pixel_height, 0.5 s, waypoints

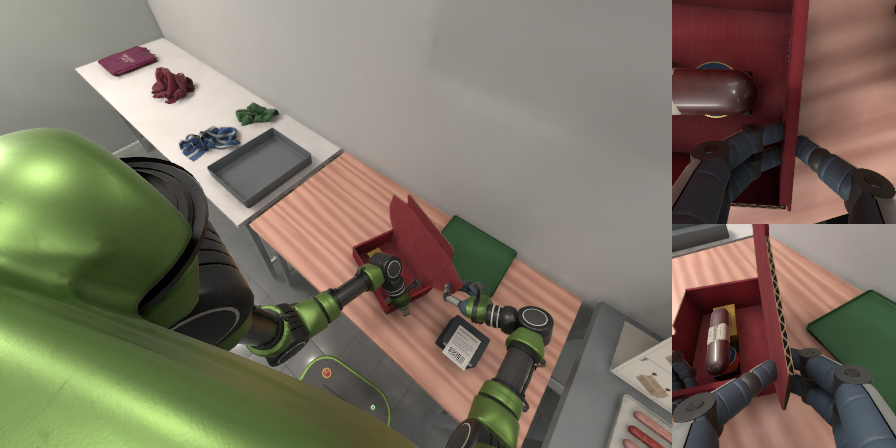R 373 820 301, -22 58 79, 95 -4 30, 0, tips 0 -12 143, 12 3 145, -12 2 145. L 217 929 278, 21 97 11, 42 1 -91, 4, tips 0 15 145, 12 -6 146, -12 -6 145. Base. Camera 1005, 0 84 55, 100 0 0

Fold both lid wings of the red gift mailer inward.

R451281185516476476500t500511495i500490495m500489495 L408308076491465494496t500483492i500511495m500510495 B500500500
